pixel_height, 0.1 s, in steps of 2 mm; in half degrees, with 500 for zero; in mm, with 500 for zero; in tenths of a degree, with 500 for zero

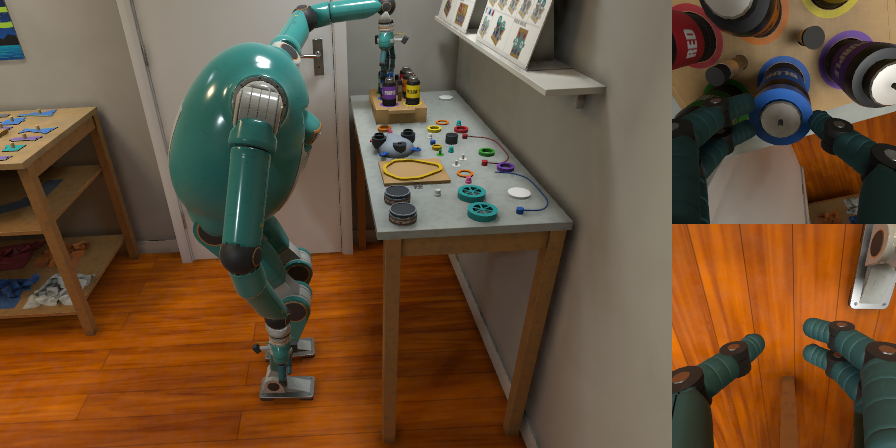R -202 1121 1006, -1 100 -1, -4 1 100, 30, tips 0 -24 145, 12 23 147, -12 23 147. L 176 450 1896, 3 100 2, -36 3 -93, 40, tips 0 27 145, 12 -30 146, -12 -29 146. Base. Camera 1435, -2 51 86, 100 4 0

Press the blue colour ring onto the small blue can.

R284375157500500500499t500500500i500500500m500500500 L386070493500500500485t500470488i500526492m500525493 B500500500
